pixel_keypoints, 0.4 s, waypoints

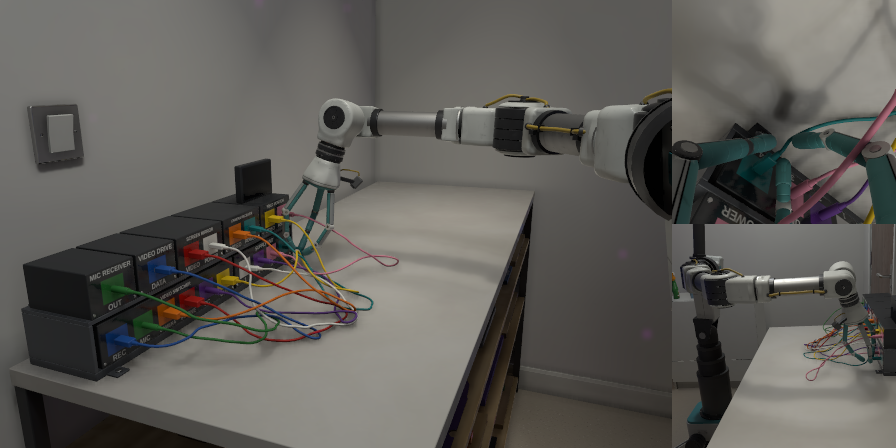R -78 51 1191, -31 93 22, -15 19 -97, 19, tips 0 -15 200, 14 8 199, -14 7 200. Base. Camera 393, -1 -97 -25

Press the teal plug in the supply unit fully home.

R482455495467528498462534493t500500500i499500500m499500500 B500500500
